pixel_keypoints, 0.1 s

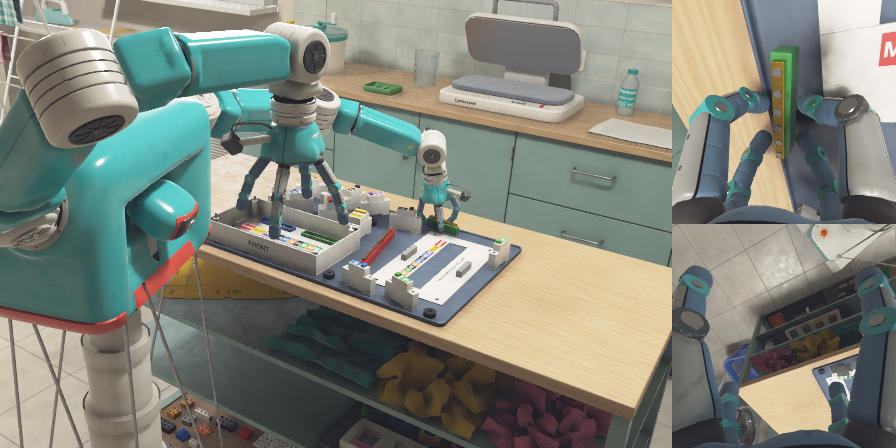R -60 -19 998, -4 91 41, 25 -38 89, 126, tips 0 -73 123, 72 0 123, 0 72 123, -72 0 123. L 261 -7 1838, 17 80 58, 4 58 -81, 34, tips 0 23 124, 24 0 123, 0 -24 123, -24 0 123. Base. Camera 756, 4 -91 -40

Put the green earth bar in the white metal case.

R456351500 L598435500602500505601488495t500491499i490500499m500510499r510500499 B500500500
